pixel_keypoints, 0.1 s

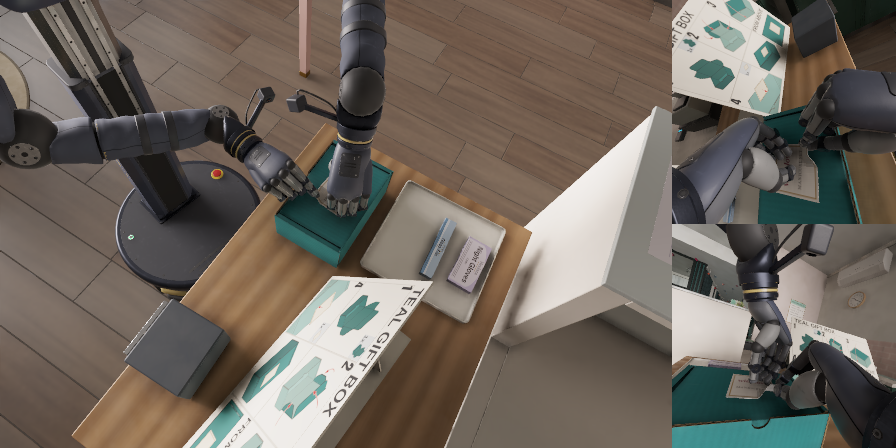R -45 -61 777, 68 58 45, 34 29 -89, 0, tips 16 39 124, 17 50 125, 6 45 63, -10 43 56, -22 41 51. L 2 -54 786, -6 28 96, 12 -95 28, 13, tips 15 -32 124, 21 -59 124, 4 -61 124, -13 -63 122, -27 -65 109. Base. Camera 1632, 8 -44 -89

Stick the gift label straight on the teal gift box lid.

R429390499474450499477453499t500498500i500502501m500500500r500499500l500500500 L504422512501444511499471510t500500500i500493502m500497502r500500500l500500500 B500500500
